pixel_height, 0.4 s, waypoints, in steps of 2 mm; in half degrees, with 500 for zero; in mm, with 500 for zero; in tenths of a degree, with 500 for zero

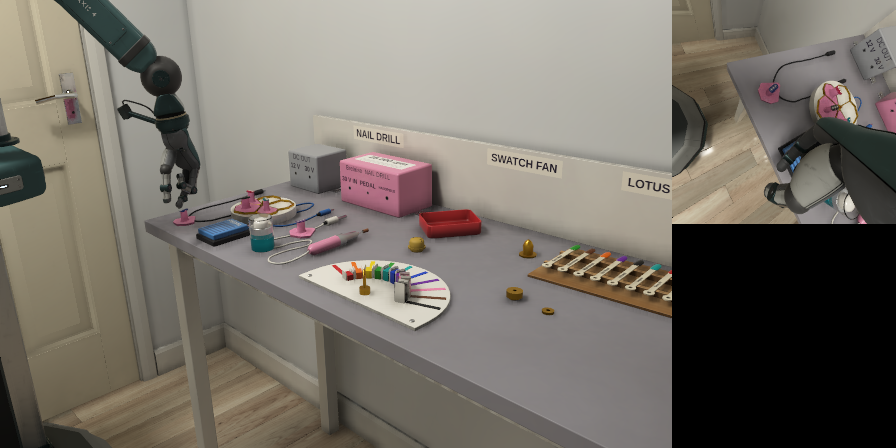R -339 375 1238, -19 84 -51, 43 54 72, 9, tips 15 30 124, 15 64 125, 7 44 74. Base. Camera 1273, -2 34 94, 100 5 0

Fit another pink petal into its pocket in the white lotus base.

R179190449494449517501t500501500i500500500m500500500 B500500500
